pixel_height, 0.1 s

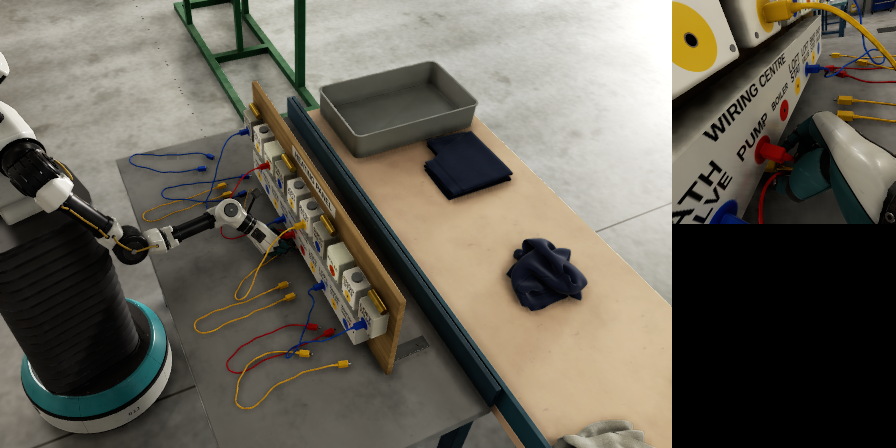R -92 1474 1316, 64 68 36, 49 0 -87, 16, tips 14 25 124, 15 68 125, 6 44 74, -10 40 65, -21 39 59. Base. Camera 1506, 3 72 69, 100 -4 0

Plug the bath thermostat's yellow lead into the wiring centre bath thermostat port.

R289244025500499500496t501504500i500497499m500500499r500500500l500500500 B500500500
